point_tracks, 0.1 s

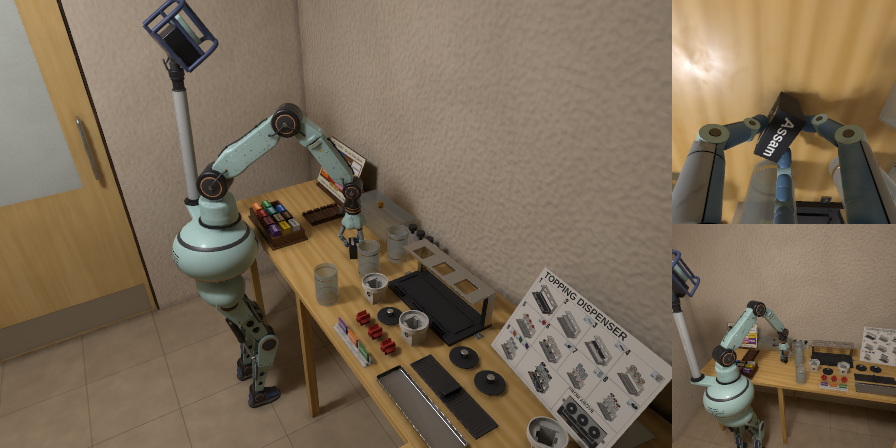R 75 79 1911, 5 85 53, 100 -5 -1, 41, tips 0 -29 147, 23 14 147, -25 15 147. Base. Camera 1130, -5 -85 -53
0: (352.7, 217.1, 1.847)
1: (346.0, 242.9, 1.911)
2: (361.1, 242.1, 1.910)
3: (0.000, -0.029, 0.147)
4: (0.023, 0.014, 0.147)
5: (-0.025, 0.015, 0.147)
base: (0.000, 0.000, 0.000)

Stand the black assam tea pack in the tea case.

0: (352.7, 216.8, 1.847)
1: (346.3, 242.6, 1.910)
2: (360.8, 241.8, 1.910)
3: (0.000, -0.029, 0.146)
4: (0.025, 0.014, 0.147)
5: (-0.020, 0.012, 0.147)
